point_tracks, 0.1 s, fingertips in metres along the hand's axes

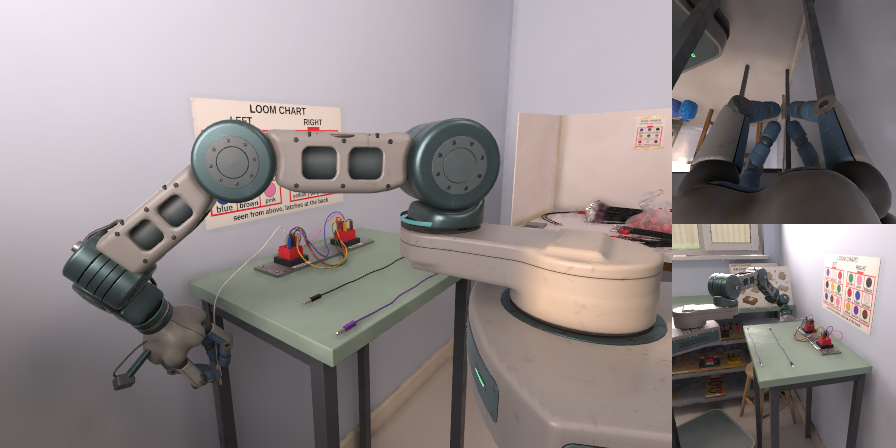R -233 266 683, 35 70 62, -26 -56 78, 19, tips 0 -19 157, 20 0 158, 0 19 158, -20 0 157. Base. Camera 1120, -4 -98 -22
0: (172.1, 330.5, 0.608)
1: (212.0, 372.3, 0.668)
2: (212.1, 354.2, 0.698)
3 thumb: (0.000, -0.019, 0.157)
4 index: (0.020, 0.000, 0.158)
5 middle: (0.000, 0.019, 0.158)
6 ring: (-0.020, 0.000, 0.157)
base: (0.000, 0.000, 0.000)

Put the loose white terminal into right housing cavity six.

0: (173.3, 330.0, 0.610)
1: (212.9, 369.5, 0.673)
2: (212.9, 355.8, 0.697)
3 thumb: (0.000, -0.014, 0.158)
4 index: (0.015, 0.000, 0.158)
5 middle: (0.000, 0.013, 0.158)
6 ring: (-0.015, 0.000, 0.157)
